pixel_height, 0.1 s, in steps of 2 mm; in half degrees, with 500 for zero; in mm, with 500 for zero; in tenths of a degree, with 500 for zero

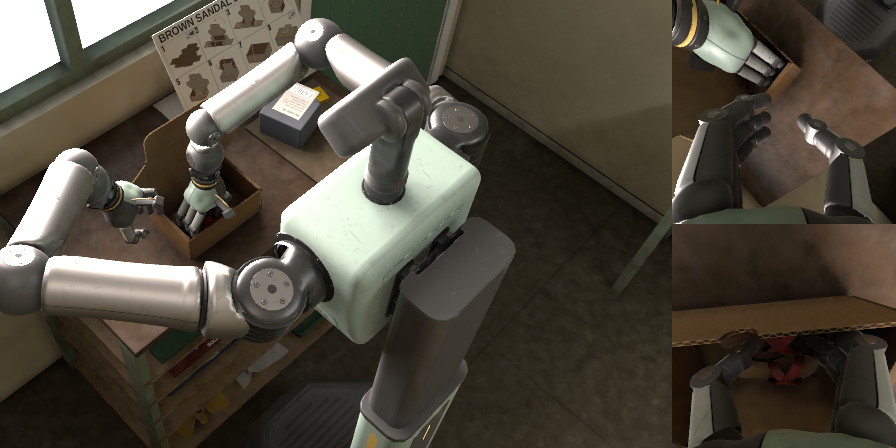R -178 1472 1038, -4 100 -3, -69 -5 -72, 55, tips 0 -39 145, 23 40 147, 0 34 146, -23 43 147. L -286 1334 934, 30 90 31, -9 35 -93, 30, tips 0 25 145, 23 -23 146, 0 -23 146, -23 -23 147. Base. Camera 2348, 7 81 58, 100 -8 0

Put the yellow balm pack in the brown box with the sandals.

R205213452500500500498t500503500i500497500m500501500r500498500 L145219507500500500499t500500500i500500500m500500500r500499500 B500500500
